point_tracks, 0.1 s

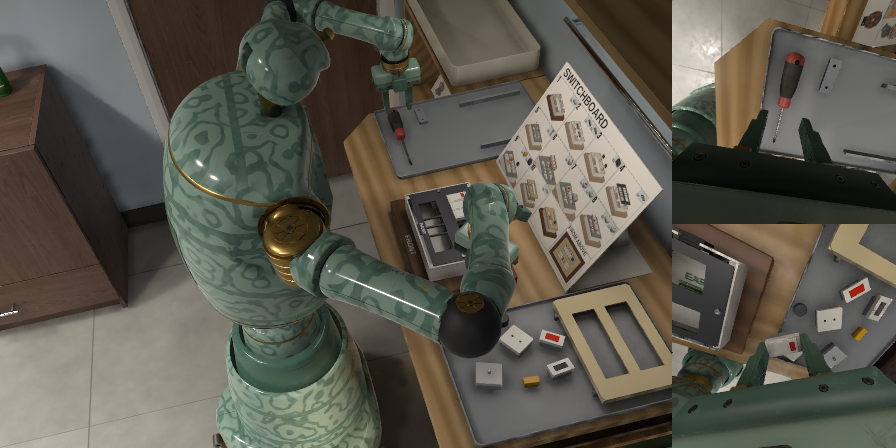R 287 108 1366, 11 67 73, 72 45 -52, 44. L 156 -297 1778, 11 66 74, 98 -21 4, 44. Base. Camera 1242, -11 -67 -74
0: (485.9, 238.2, 1.279)
1: (469.5, 270.8, 1.383)
2: (496.8, 287.1, 1.350)
10: (394.5, 65.6, 1.689)
11: (409.3, 102.4, 1.780)
12: (384.5, 107.7, 1.777)
base: (0.000, 0.000, 0.000)

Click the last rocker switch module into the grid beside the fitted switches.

0: (480.2, 214.4, 1.311)
1: (465.0, 251.1, 1.410)
2: (491.0, 259.3, 1.389)
10: (394.5, 65.6, 1.690)
11: (409.3, 102.4, 1.780)
12: (384.5, 107.7, 1.777)
